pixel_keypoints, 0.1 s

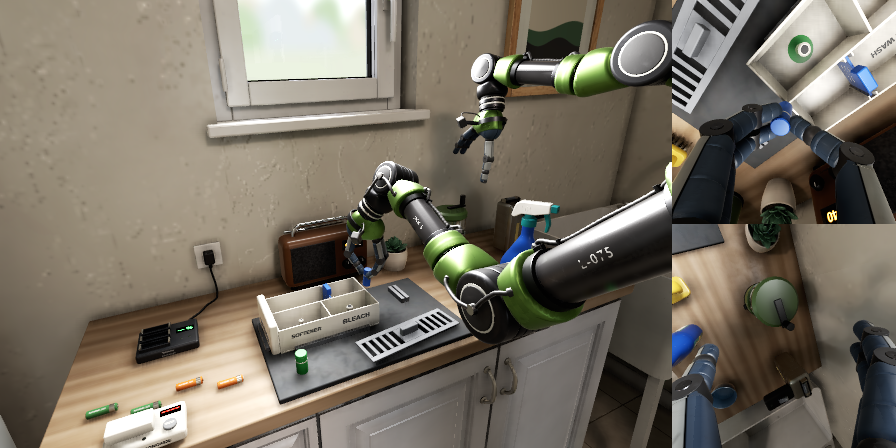R 377 -171 996, -13 76 64, -18 -65 74, 126, tips 0 -75 146, 12 74 147, -12 74 147. L 74 112 870, 5 94 35, -90 -11 42, 7, tips 0 12 144, 12 -10 146, -12 -12 147. Camera 533, -5 -94 -35

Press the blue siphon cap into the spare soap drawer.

R651347500 L503506460502578456510578467t500482491i500517492m500518492
